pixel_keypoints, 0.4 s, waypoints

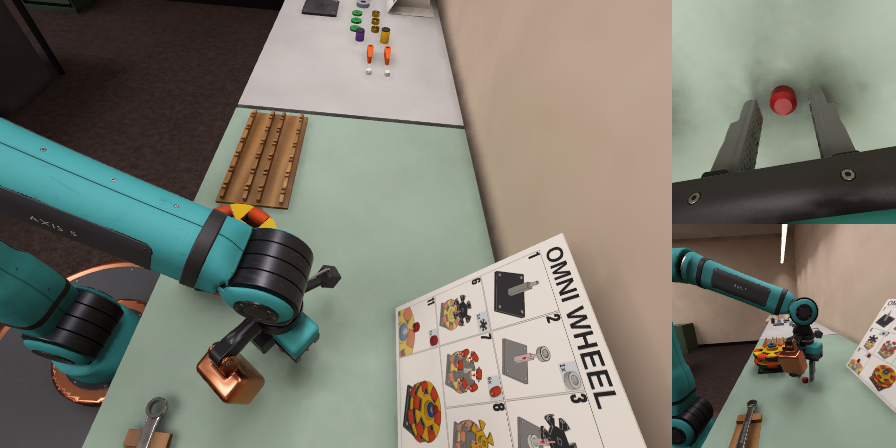R -84 190 549, -5 60 80, 76 54 -36, 39. Camera 581, 5 -60 -80

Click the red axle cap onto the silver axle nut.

R441634518
